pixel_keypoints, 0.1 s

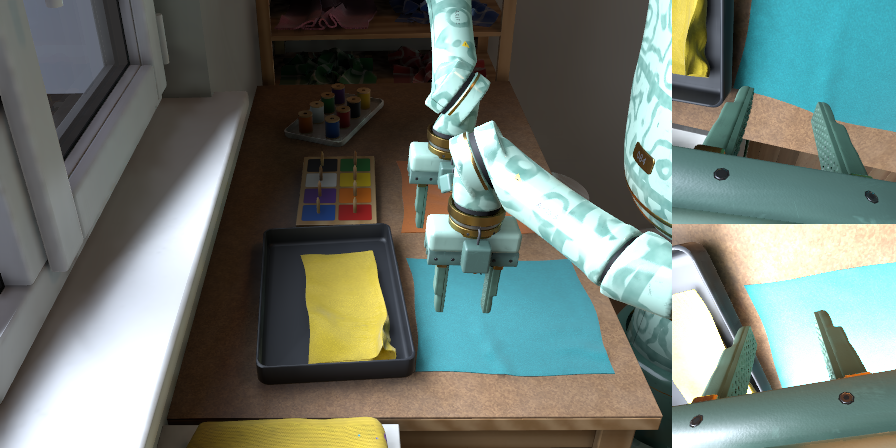R 160 -7 1152, -4 84 54, 100 4 1, 50. L 166 101 983, -3 84 54, 100 2 1, 51. Base. Camera 715, -3 -84 -54

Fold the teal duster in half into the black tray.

R632390496601493498647494496 L658504493675619493621618495 B500500500
